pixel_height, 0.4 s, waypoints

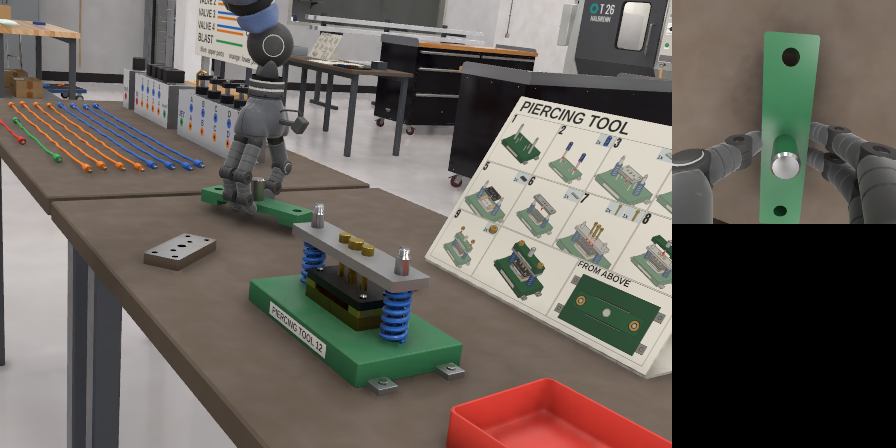R -107 320 1275, -1 100 0, -55 -1 -83, 43, tips 0 -33 176, 15 33 178, -15 33 178. Base. Camera 360, 3 27 96, 99 -10 0

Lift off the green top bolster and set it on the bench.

R255204028501499499485t500535485i500471490m500471490 B500500500
